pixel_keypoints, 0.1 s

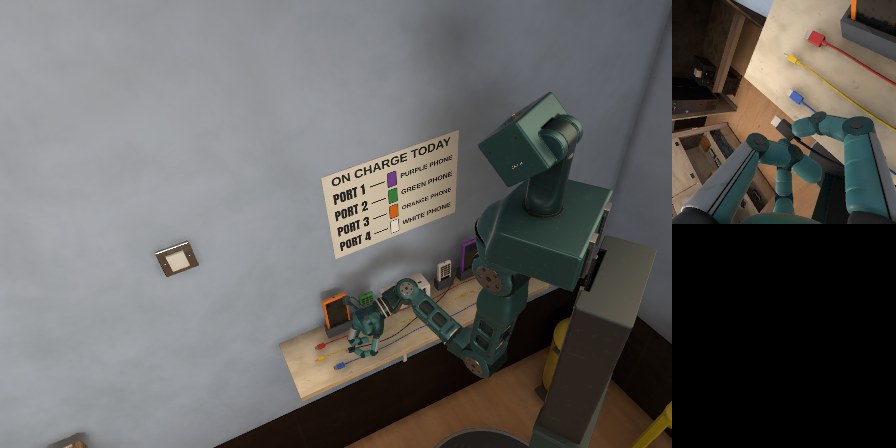R 47 370 1413, -42 82 40, 82 16 55, 26, tips 0 29 104, 17 10 137, -13 8 137. Base. Camera 1285, -12 -75 -65

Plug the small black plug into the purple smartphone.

R534622482509667482517669477t500501502i490494493m510494493 B500500500
